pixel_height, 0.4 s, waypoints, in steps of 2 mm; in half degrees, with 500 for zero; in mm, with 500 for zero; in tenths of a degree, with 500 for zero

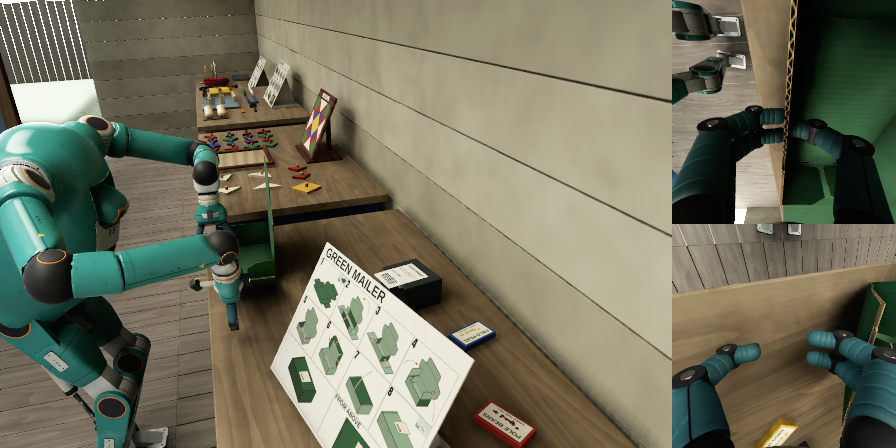R -265 676 974, -7 93 37, -17 -37 91, 45, tips 0 -32 129, 12 31 131, -12 30 131. L -379 676 1287, 3 99 -16, 99 0 17, 0, tips 0 9 129, 12 -6 130, -12 -5 130. Base. Camera 1500, -1 42 91, 100 3 0

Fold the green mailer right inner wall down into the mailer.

R239287427508500502500t500499500i500500500m500500500 L215251409500500501500t500485489i500513492m500513493 B500500500
